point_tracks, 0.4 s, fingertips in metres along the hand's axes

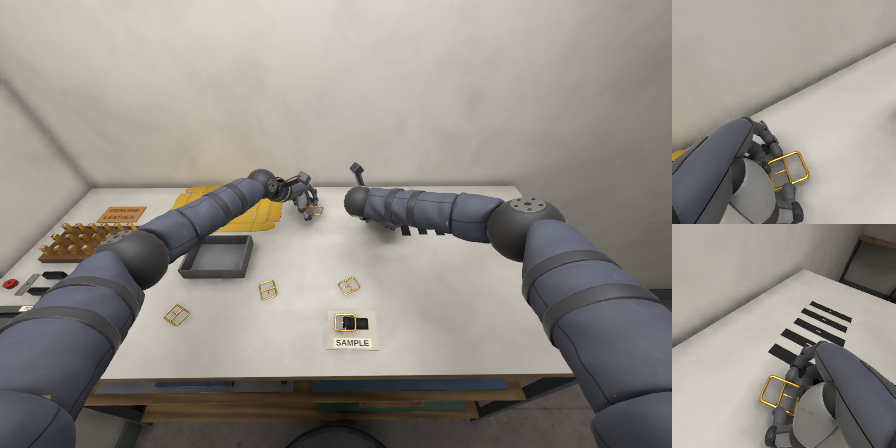R 138 -15 794, -8 33 94, 98 -16 14, 20, tips 17 22 107, 17 71 108, 6 44 66, -10 41 59, -21 41 53. L -67 -39 817, 41 69 60, -19 71 -68, 21, tips 17 -22 107, 17 -71 108, 6 -44 65, -10 -42 58, -22 -41 53. Base. Head 0 46. Camera 574, 0 -69 -72
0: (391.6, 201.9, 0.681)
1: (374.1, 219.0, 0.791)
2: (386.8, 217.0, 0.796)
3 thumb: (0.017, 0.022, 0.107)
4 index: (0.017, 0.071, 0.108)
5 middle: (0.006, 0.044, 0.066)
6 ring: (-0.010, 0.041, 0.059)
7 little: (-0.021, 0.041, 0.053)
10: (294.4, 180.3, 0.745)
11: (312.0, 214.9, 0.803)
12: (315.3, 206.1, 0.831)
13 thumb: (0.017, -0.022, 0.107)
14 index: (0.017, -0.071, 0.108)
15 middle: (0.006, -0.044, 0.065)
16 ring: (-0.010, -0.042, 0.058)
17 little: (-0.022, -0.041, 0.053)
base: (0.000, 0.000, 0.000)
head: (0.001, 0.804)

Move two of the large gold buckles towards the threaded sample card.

0: (405.3, 204.8, 0.629)
1: (382.7, 224.8, 0.734)
2: (389.8, 221.5, 0.742)
3 thumb: (0.017, 0.025, 0.106)
4 index: (0.018, 0.065, 0.106)
5 middle: (0.006, 0.044, 0.067)
6 ring: (-0.011, 0.041, 0.059)
7 little: (-0.021, 0.040, 0.053)
10: (294.3, 180.0, 0.698)
11: (308.7, 219.3, 0.748)
12: (314.4, 214.2, 0.763)
13 thumb: (0.016, -0.025, 0.106)
14 index: (0.017, -0.065, 0.106)
15 middle: (0.006, -0.044, 0.066)
17 little: (-0.021, -0.041, 0.053)
